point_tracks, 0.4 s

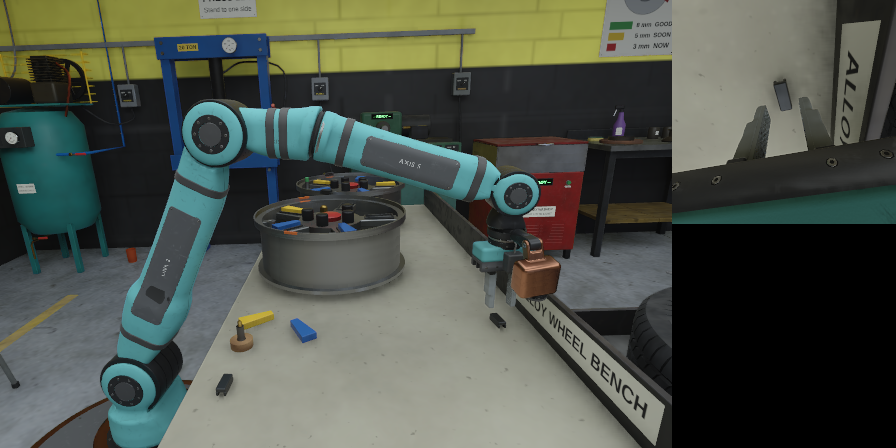R 330 152 793, 4 96 28, 99 -6 9, 33. Base. Camera 435, -3 -96 -28
0: (504.3, 242.5, 0.759)
1: (486.5, 300.0, 0.790)
2: (511.9, 297.9, 0.795)
base: (0.000, 0.000, 0.000)

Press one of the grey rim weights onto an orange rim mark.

0: (502.9, 252.2, 0.765)
1: (485.1, 308.9, 0.796)
2: (510.4, 306.8, 0.801)
